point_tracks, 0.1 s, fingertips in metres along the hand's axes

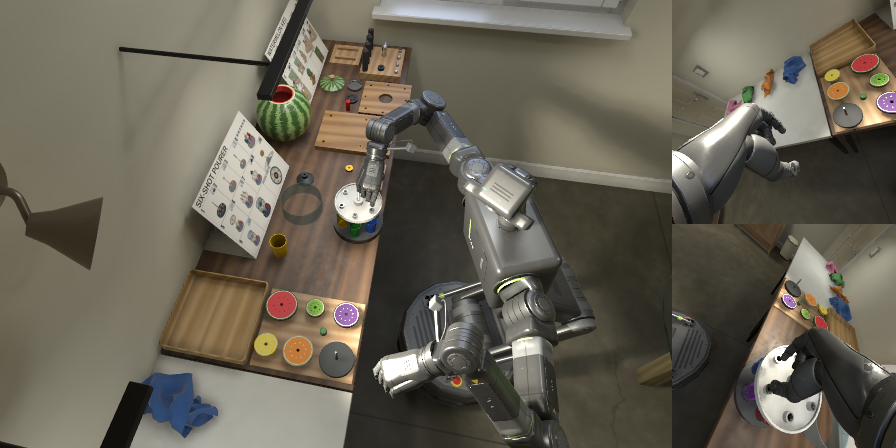R 125 -86 1436, 4 55 84, -30 80 -51, 21, tips 15 21 125, 15 72 126, 6 44 74, -10 41 65, -22 40 59. L 130 333 970, 3 55 83, 99 -12 5, 33, tips 15 -13 125, 15 -80 126, 6 -43 74, -10 -41 66, -22 -39 59. Base. Camera 1314, -3 -55 -83
0: (374.7, 172.9, 1.336)
1: (375.0, 191.7, 1.446)
2: (371.8, 201.6, 1.425)
3 thumb: (0.015, 0.021, 0.125)
4 index: (0.015, 0.072, 0.126)
5 middle: (0.006, 0.044, 0.074)
6 ring: (-0.010, 0.041, 0.065)
7 little: (-0.022, 0.040, 0.059)
10: (399.6, 358.4, 0.870)
11: (406.4, 373.1, 0.971)
12: (382.4, 376.4, 0.968)
13 thumb: (0.015, -0.013, 0.125)
14 index: (0.015, -0.080, 0.126)
15 middle: (0.006, -0.043, 0.074)
16 ring: (-0.010, -0.041, 0.066)
17 little: (-0.022, -0.039, 0.059)
base: (0.000, 0.000, 0.000)

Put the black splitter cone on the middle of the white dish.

0: (374.0, 158.3, 1.349)
1: (376.7, 177.9, 1.460)
2: (371.4, 188.8, 1.436)
3 thumb: (0.015, 0.016, 0.125)
4 index: (0.015, 0.077, 0.126)
5 middle: (0.006, 0.043, 0.074)
7 little: (-0.021, 0.040, 0.059)
10: (399.6, 358.3, 0.870)
11: (406.5, 373.2, 0.971)
12: (382.4, 376.4, 0.969)
14 index: (0.015, -0.079, 0.126)
16 ring: (-0.010, -0.040, 0.065)
17 little: (-0.021, -0.039, 0.059)
